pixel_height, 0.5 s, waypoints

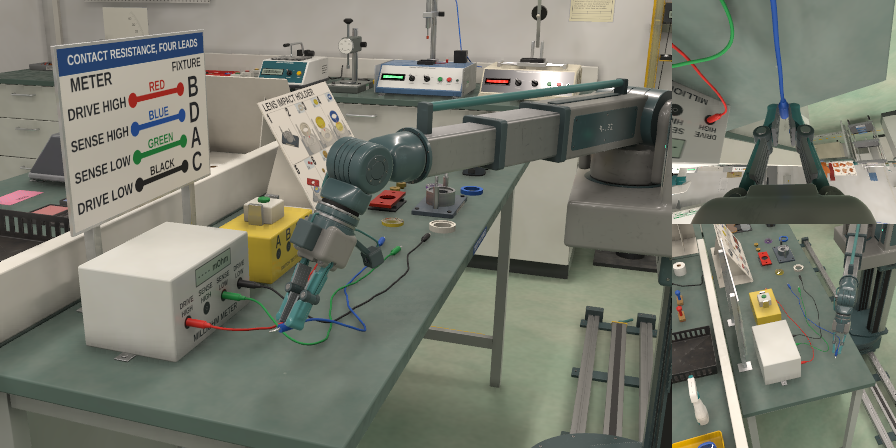R -60 440 984, -41 86 -31, 60 0 -80, 11. Base. Camera 530, 0 30 95, 100 0 0

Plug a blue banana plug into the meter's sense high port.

R258294090500576501489 B500500500
